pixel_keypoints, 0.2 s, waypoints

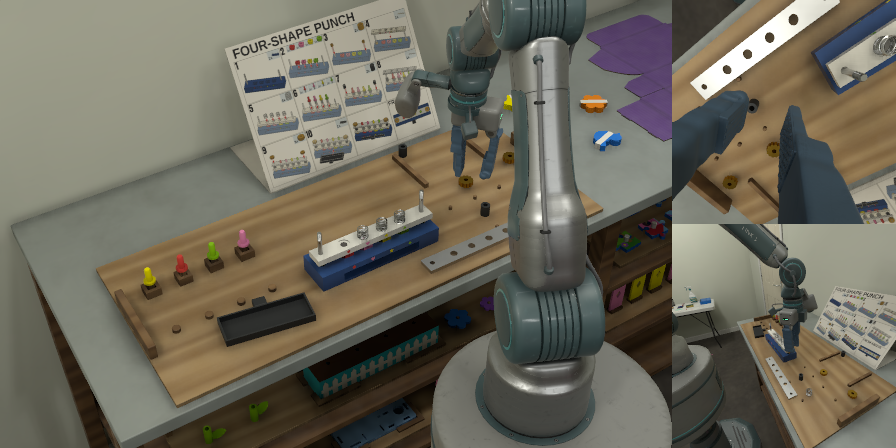R 233 -104 1710, 3 76 65, -94 -20 28, 33. Base. Camera 1174, -4 -76 -65

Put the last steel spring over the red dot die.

R680325525688403530660408519 B501500500
